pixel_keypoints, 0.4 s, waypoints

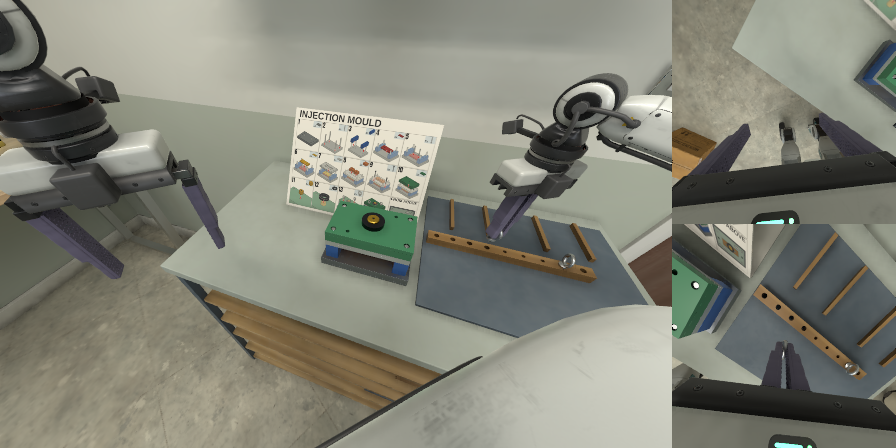R 354 14 493, 1 71 70, 98 -13 13, 7. L -250 42 335, 0 71 70, 92 -28 28, 128. Base. Camera 489, 0 -71 -70

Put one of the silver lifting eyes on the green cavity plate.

R623414454598492458604486468 L278441500 B500500500
